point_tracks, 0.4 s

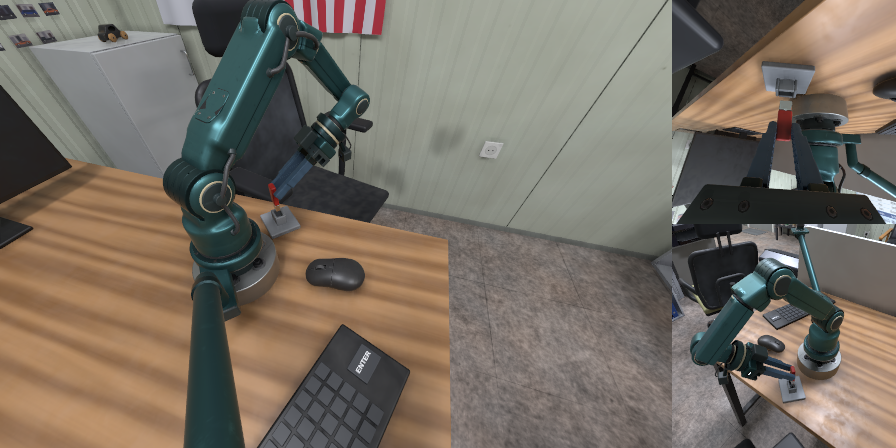R -122 -73 512, -68 71 15, 50 61 -61, 21. Camera 409, 0 -70 -71
0: (315.3, 144.2, 0.493)
1: (273.4, 183.0, 0.524)
2: (280.3, 193.2, 0.499)

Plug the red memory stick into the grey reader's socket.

0: (315.1, 146.6, 0.498)
1: (275.6, 187.6, 0.523)
2: (279.0, 192.6, 0.511)
